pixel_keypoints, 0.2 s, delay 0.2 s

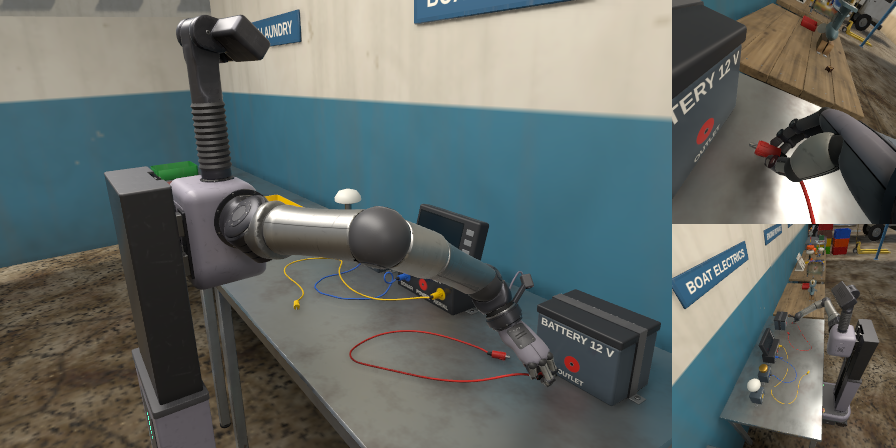R 382 275 885, 41 78 48, 30 38 -88, 9, tips 12 28 104, 19 50 105, 5 51 105, -8 36 47. Base. Camera 1433, -5 -95 -31

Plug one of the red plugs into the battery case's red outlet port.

R707649526716707520722718530t501513496i499493498m500494497r500499501 B500500500
